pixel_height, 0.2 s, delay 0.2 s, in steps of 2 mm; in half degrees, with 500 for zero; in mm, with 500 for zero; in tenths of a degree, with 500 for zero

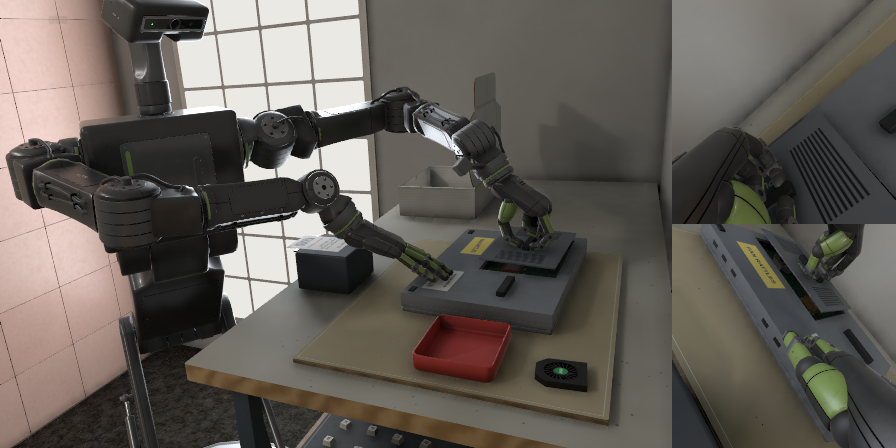R 59 408 943, 4 100 1, 100 -4 1, 31, tips 55 104 74, 27 143 97, 4 156 99, -18 145 97, -39 120 89. L 319 373 986, -1 100 -1, -82 0 57, 1, tips 18 -37 106, 18 -61 109, 6 -44 63, -10 -42 56, -22 -42 51. Base. Camera 1290, -2 29 96, 100 8 0

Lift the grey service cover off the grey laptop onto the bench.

R385292436500500507485i500499501m501484515r501497503l499502497 L526237470500500500499t504472477i507531475m500500500r499498499l500500500 B500500500
